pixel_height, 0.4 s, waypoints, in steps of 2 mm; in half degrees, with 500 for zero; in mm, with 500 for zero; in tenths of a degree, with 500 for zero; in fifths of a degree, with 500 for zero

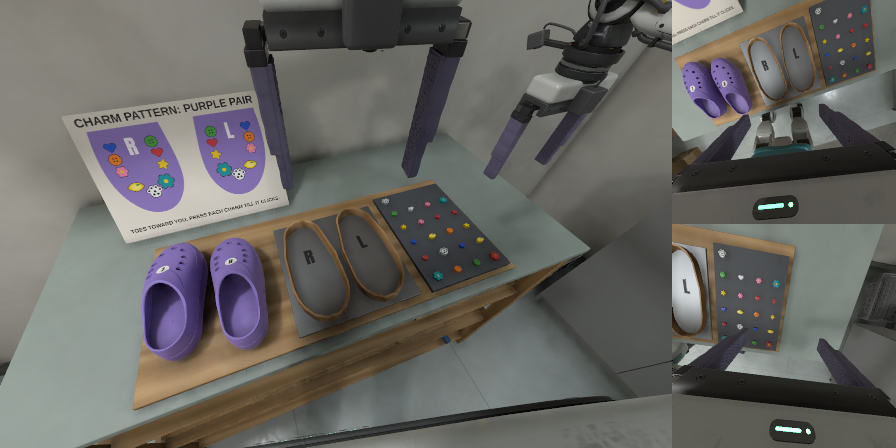R 376 306 427, 0 100 0, 94 0 35, 128. L 16 168 226, 0 100 0, 99 0 14, 128. Base. Head -7 49. Camera 1334, 0 76 65, 100 0 0

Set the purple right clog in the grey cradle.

R517163514 L265215539500484499500 B500500500 E500500
